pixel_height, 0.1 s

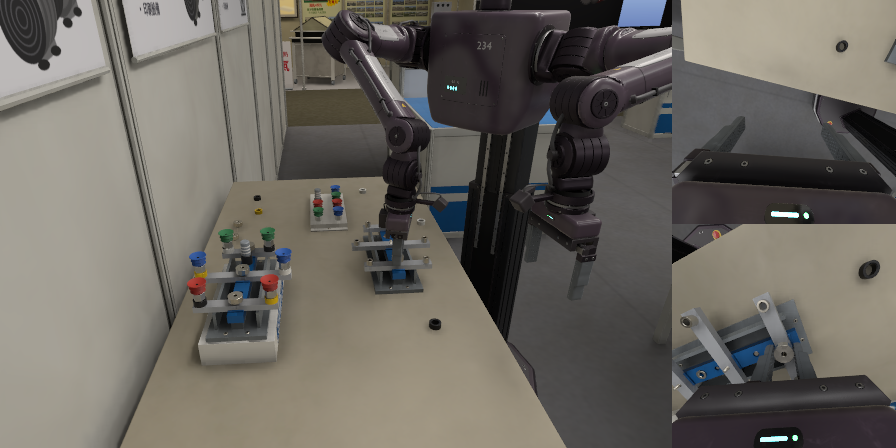R 133 533 924, 0 100 1, -24 1 -97, 27. L 357 419 663, 0 100 0, -20 0 98, 110. Base. Camera 609, -1 44 90, 100 2 0

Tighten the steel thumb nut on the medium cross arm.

R397255076499509500473 L551272190500500500500 B500500500
